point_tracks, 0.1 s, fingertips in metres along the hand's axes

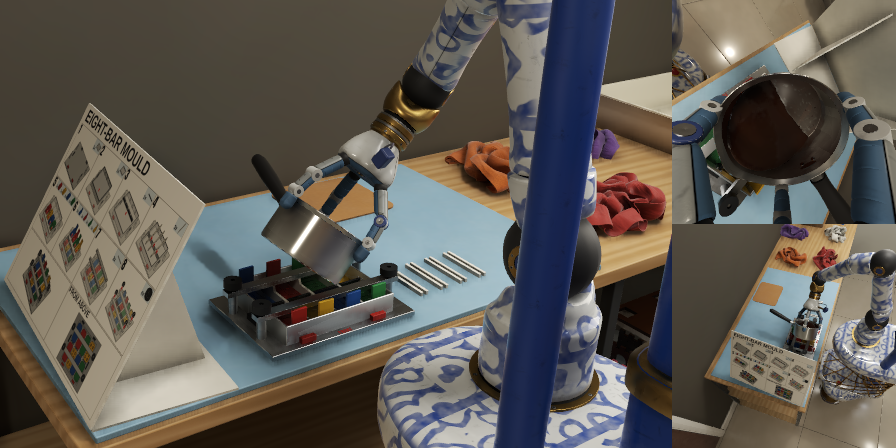R -20 0 1320, -60 80 -6, -75 -54 37, 127, tips 0 -72 147, 64 33 149, -62 31 148. Base. Camera 701, 4 -91 -41
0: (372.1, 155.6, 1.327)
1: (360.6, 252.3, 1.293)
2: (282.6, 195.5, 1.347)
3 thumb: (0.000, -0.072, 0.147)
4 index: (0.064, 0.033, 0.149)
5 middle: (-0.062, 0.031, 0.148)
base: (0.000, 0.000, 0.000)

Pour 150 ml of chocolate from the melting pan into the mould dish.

0: (378.2, 157.6, 1.331)
1: (358.2, 249.1, 1.295)
2: (290.2, 195.8, 1.343)
3 thumb: (-0.001, -0.036, 0.149)
4 index: (0.043, 0.005, 0.151)
5 middle: (-0.035, 0.004, 0.148)
